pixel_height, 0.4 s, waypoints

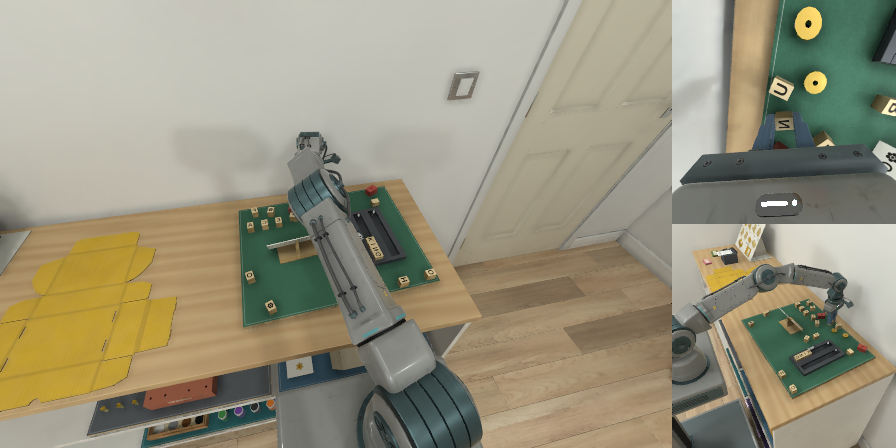R -80 680 771, -2 100 4, 52 4 -85, 25. Base. Camera 719, 0 72 69, 100 0 0

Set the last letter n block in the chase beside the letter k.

R314194058500501500492 B500500500
